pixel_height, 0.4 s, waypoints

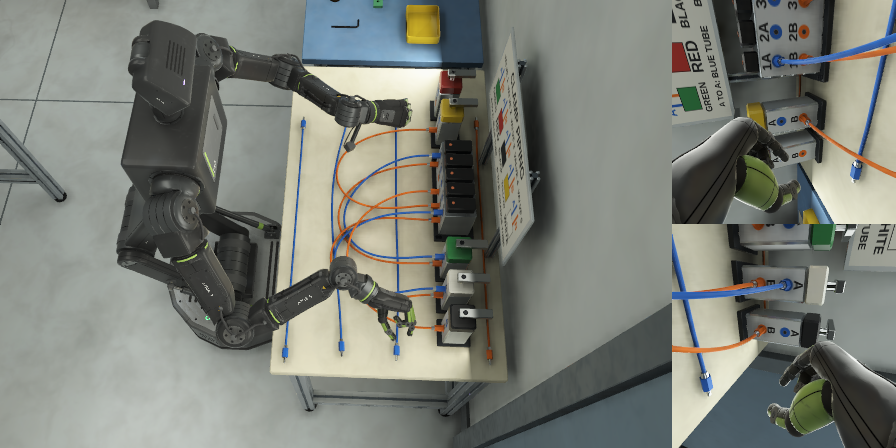R 141 1478 381, 22 62 -75, 97 -3 26, 14, tips 15 26 124, 15 67 125, 6 44 74, -10 41 66, -22 39 59. L 165 1479 1038, 28 62 73, -94 1 35, 14, tips 15 -26 124, 15 -67 126, 7 -44 74, -10 -41 65, -21 -39 59. Base. Camera 1607, -1 91 42, 100 1 0

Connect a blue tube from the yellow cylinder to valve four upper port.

R397338091499530499499t500499500i500500500m500500500r500500500l500500500 L396108091501471498499t500501500i500499500m500500500r500500500l500500500 B500500500
